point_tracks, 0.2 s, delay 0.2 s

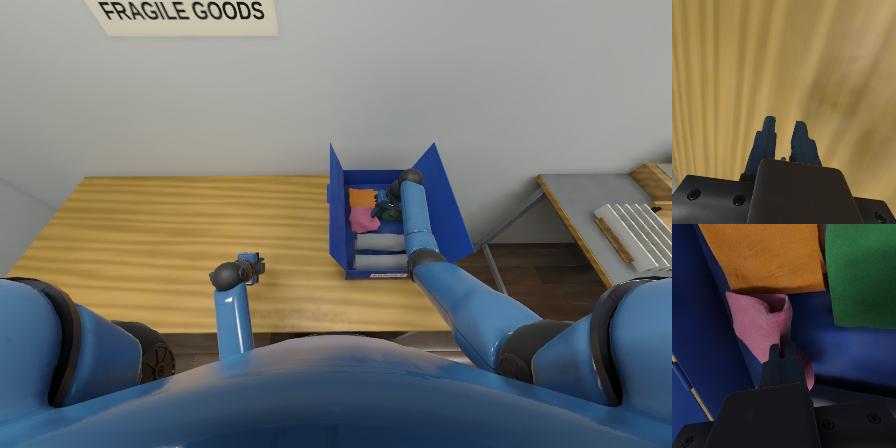R 159 -40 922, -41 48 77, 91 22 35, 3. L -269 140 786, 0 3 100, 0 100 -3, 20. Base. Head 0 58. Camera 830, 0 -53 -85
0: (391.2, 196.6, 0.829)
1: (371.3, 212.7, 0.918)
2: (376.1, 214.0, 0.926)
10: (244.5, 268.7, 0.666)
11: (258.1, 268.5, 0.785)
12: (258.3, 257.1, 0.786)
base: (0.000, 0.000, 0.000)
head: (-0.001, 1.011)

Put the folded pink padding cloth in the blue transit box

0: (397.2, 201.9, 0.848)
1: (377.0, 217.1, 0.937)
2: (382.0, 218.4, 0.946)
10: (244.5, 268.7, 0.666)
11: (258.2, 268.5, 0.785)
12: (258.3, 257.1, 0.786)
